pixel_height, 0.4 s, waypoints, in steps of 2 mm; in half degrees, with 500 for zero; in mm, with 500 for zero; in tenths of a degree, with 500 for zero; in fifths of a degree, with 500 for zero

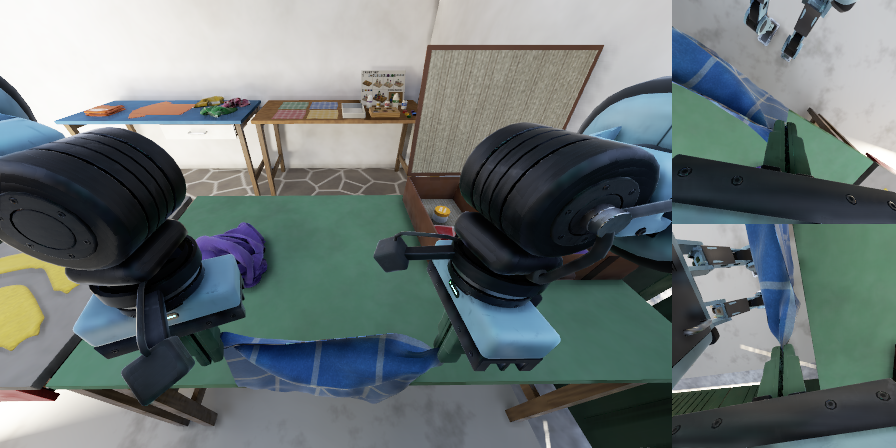R 132 286 102, -1 99 -12, -1 12 99, 2. L -149 288 100, 0 100 -9, -94 -3 -35, 2. Base. Head 0 41. Camera 1378, 0 66 75, 100 0 0

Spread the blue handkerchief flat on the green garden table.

R442356536503500499499 L216359534500467503502 B501500500 E500500
